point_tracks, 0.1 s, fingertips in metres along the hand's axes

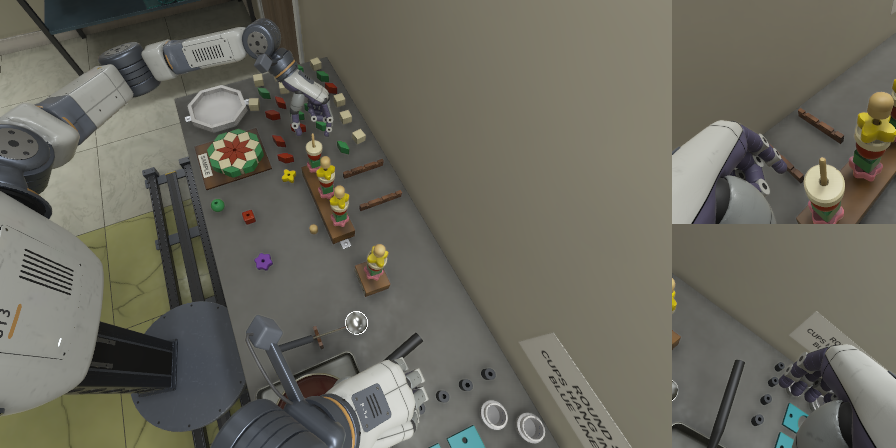R 44 221 443, 1 45 89, 93 -34 16, 70, tips 15 5 124, 21 89 126, 4 90 126, -12 90 121, -28 92 108. L -57 -229 809, -1 79 62, -100 -3 1, 35, tips 15 -13 124, 15 -81 126, 6 -44 73, -10 -40 64, -22 -40 58. Camera 773, -1 -45 -89
0: (376.8, 386.5, 0.335)
1: (336.7, 400.9, 0.436)
2: (397.6, 373.1, 0.450)
3 thumb: (0.015, 0.005, 0.124)
4 index: (0.021, 0.089, 0.126)
5 middle: (0.004, 0.090, 0.126)
6 ring: (-0.012, 0.090, 0.121)
7 little: (-0.028, 0.092, 0.108)
10: (310.5, 78.3, 0.735)
11: (300.9, 129.6, 0.809)
12: (323.1, 130.2, 0.809)
13 thumb: (0.015, -0.013, 0.124)
14 index: (0.015, -0.081, 0.126)
15 middle: (0.006, -0.044, 0.073)
16 ring: (-0.010, -0.040, 0.064)
17 little: (-0.022, -0.040, 0.058)

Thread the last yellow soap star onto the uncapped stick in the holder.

0: (376.5, 386.5, 0.335)
1: (336.5, 400.9, 0.435)
2: (397.4, 373.1, 0.450)
3 thumb: (0.015, 0.005, 0.125)
10: (300.3, 80.4, 0.747)
11: (294.8, 131.6, 0.821)
12: (316.5, 129.5, 0.825)
14 index: (0.015, -0.082, 0.126)
16 ring: (-0.010, -0.040, 0.066)
